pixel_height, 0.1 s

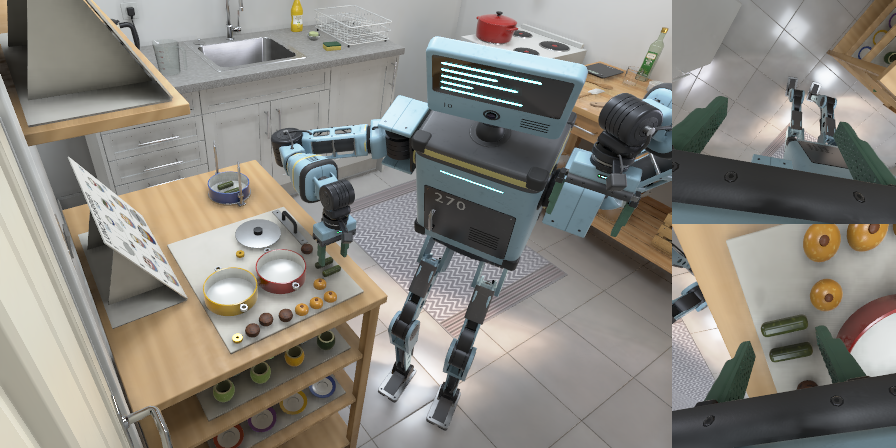R 43 896 998, 0 100 -1, -83 0 -56, 63. L 513 535 740, 0 100 0, -85 0 53, 110. Base. Camera 970, 4 62 79, 100 -6 0

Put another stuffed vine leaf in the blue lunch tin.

R331260056500500500500 L582217435 B500500500
